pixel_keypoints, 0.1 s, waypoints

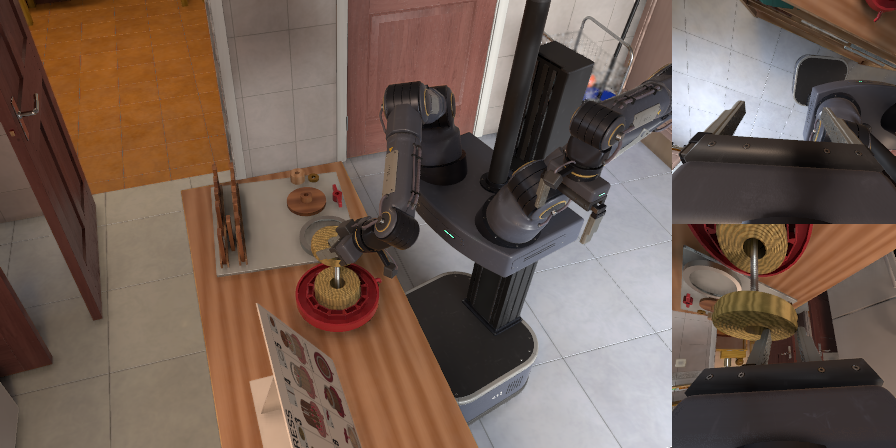R -17 55 1363, -62 20 76, -55 58 -60, 37. L 450 -10 1201, 0 72 70, -52 -60 61, 110. Base. Camera 1233, 0 -72 -69

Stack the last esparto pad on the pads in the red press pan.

R525540522497543519485562523 L740421500701463500749520500 B501501500
